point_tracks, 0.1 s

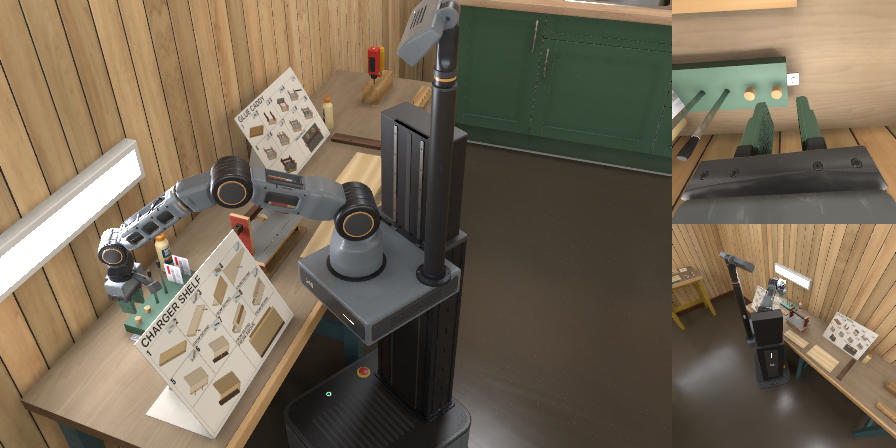R -528 207 1714, 5 80 60, -28 59 -76, 29. Base. Camera 1305, -5 -79 -61
0: (120.3, 267.5, 1.642)
1: (136.7, 296.1, 1.733)
2: (126.9, 309.1, 1.695)
base: (0.000, 0.000, 0.000)

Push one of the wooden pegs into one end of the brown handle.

0: (124.2, 272.6, 1.666)
1: (140.7, 300.4, 1.757)
2: (129.6, 313.0, 1.721)
